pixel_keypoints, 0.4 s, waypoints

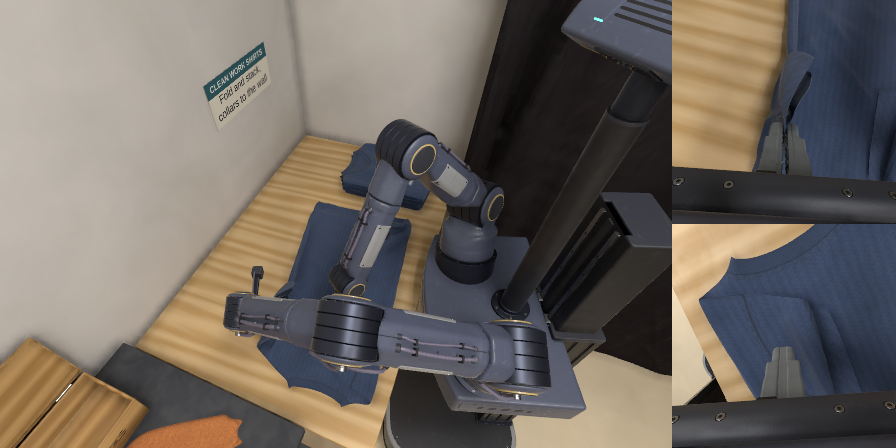R 30 303 934, 1 79 61, -78 -37 51, 0. L -174 226 963, 10 20 98, 98 12 -13, 3. Base. Camera 980, -5 -67 -74

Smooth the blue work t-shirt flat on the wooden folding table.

R512650508517695505510690505 L421626500438625500432623499 B500500500
